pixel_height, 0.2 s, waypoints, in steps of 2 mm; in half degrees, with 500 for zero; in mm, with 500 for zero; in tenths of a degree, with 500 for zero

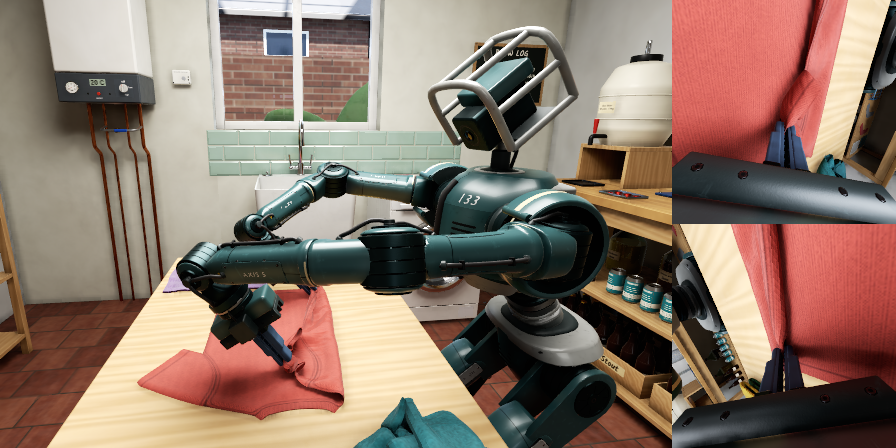R -60 407 916, 65 75 11, -74 66 -11, 4. L -89 397 609, 57 82 9, 82 -57 -5, 3. Base. Camera 1230, 0 26 97, 100 -1 0

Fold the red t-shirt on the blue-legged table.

R309287411500500500502 L282355415500500500497 B500500500
